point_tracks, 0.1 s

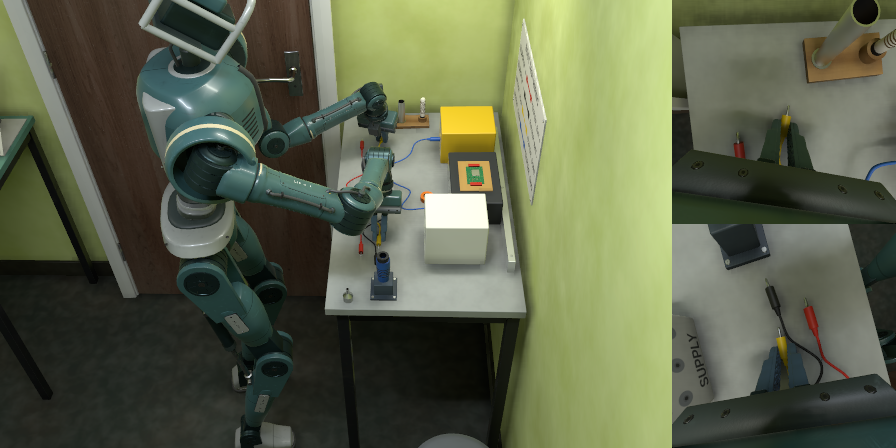R 112 31 1910, 2 91 40, -99 -4 13, 11. L 138 -258 2204, 18 44 88, 93 22 -30, 11. Base. Camera 1376, -6 -71 -70
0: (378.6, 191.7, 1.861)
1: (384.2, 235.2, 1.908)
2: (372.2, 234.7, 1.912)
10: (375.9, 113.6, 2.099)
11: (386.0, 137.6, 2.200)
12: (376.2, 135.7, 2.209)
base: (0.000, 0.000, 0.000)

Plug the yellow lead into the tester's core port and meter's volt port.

0: (376.3, 186.3, 1.848)
1: (381.7, 229.6, 1.897)
2: (373.9, 229.9, 1.898)
10: (375.7, 109.4, 2.090)
11: (385.0, 133.7, 2.191)
12: (378.8, 132.2, 2.198)
